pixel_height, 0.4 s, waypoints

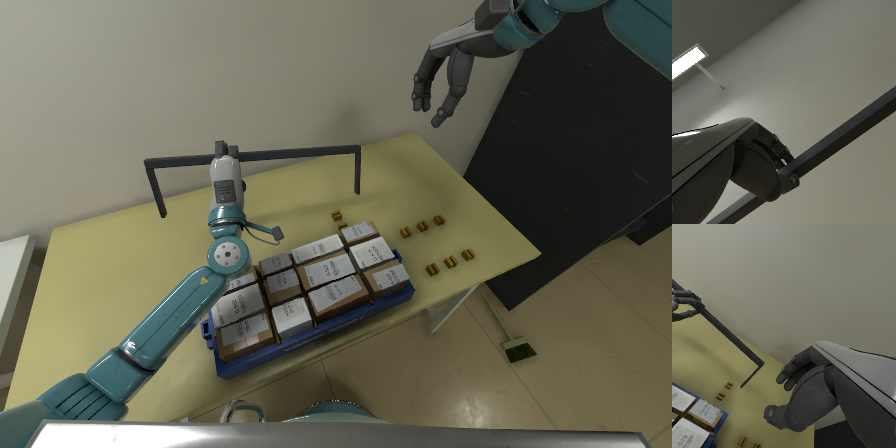R 147 227 406, -15 99 -5, -30 1 95, 33, tips 15 22 124, 21 70 125, 4 70 125. L -215 365 460, -22 28 93, 3 96 -28, 12, tips 15 -33 124, 22 -60 125, 3 -61 127. Base. Head 1 52. Camera 610, 0 79 62, 100 0 0

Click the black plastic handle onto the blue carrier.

R366101376503508492501t499500500i500502500m500501500 L260138292531506507488t505473488i499515494m501511496 B500500500 E499500
